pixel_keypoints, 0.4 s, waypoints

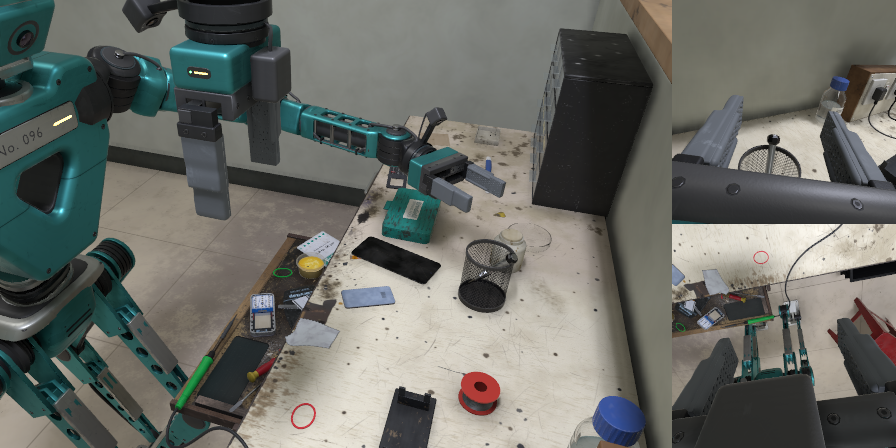R -86 -44 484, -2 83 55, -31 52 -80, 94. L 236 -48 872, 60 46 -65, -80 32 -52, 72. Camera 627, 2 -83 -55

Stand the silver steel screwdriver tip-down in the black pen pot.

R393223500 L588400497618458490663429502
